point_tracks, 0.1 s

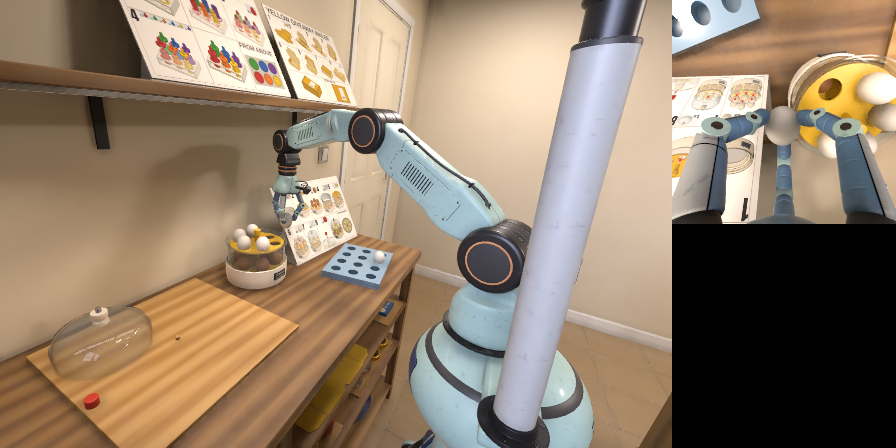R -171 -23 1050, -8 94 34, -92 6 -39, 36, tips 0 -27 147, 21 12 146, -23 13 146. Base. Camera 540, 8 -94 -34
0: (286.1, 181.9, 1.009)
1: (293.1, 215.9, 1.061)
2: (277.0, 216.8, 1.039)
3: (0.000, -0.027, 0.147)
4: (0.021, 0.012, 0.146)
5: (-0.023, 0.013, 0.146)
base: (0.000, 0.000, 0.000)

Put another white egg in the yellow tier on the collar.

0: (273.0, 183.4, 0.992)
1: (278.3, 217.9, 1.041)
2: (266.3, 218.6, 1.025)
3: (0.000, -0.016, 0.143)
4: (0.008, 0.004, 0.140)
5: (-0.009, 0.005, 0.140)
